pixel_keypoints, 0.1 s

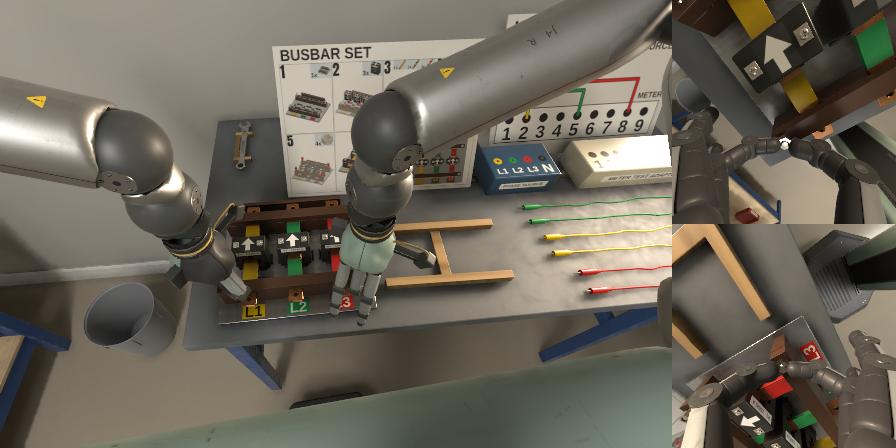R 48 85 577, -1 56 83, -36 77 -53, 7, tips 0 -14 129, 23 78 145, 0 11 130, -23 80 144. L -192 106 563, 0 56 83, 85 43 -29, 7, tips 0 14 128, 23 -78 145, 0 -11 130, -23 -79 145. Base. Head -9 56. Camera 592, 0 -56 -83

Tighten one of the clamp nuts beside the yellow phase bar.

R534518503528565499526580505t500501499i500500500m500499499r500500500 L365538502392595504383588500t500500500i500500500m500501500r500499499 B500500500 E501500
